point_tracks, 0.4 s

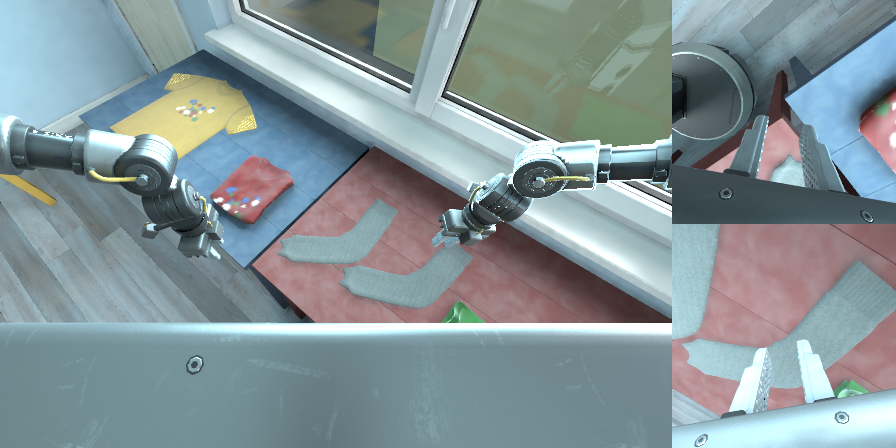R 277 47 713, -24 47 85, 97 9 23, 26. L -298 60 683, 0 48 88, -1 -88 48, 32. Base. Head 0 61. Camera 1550, 0 -48 -88
0: (472.6, 218.6, 0.611)
1: (433.8, 240.3, 0.708)
2: (449.5, 241.7, 0.718)
10: (193.5, 224.1, 0.578)
11: (217.3, 237.6, 0.695)
12: (213.1, 256.7, 0.671)
base: (0.000, 0.000, 0.000)
head: (0.001, 1.071)

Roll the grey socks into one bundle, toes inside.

0: (478.4, 215.8, 0.613)
1: (439.6, 232.7, 0.719)
2: (458.9, 241.6, 0.718)
10: (250.8, 228.0, 0.580)
11: (264.4, 240.0, 0.699)
12: (263.2, 260.9, 0.672)
head: (-0.001, 1.071)
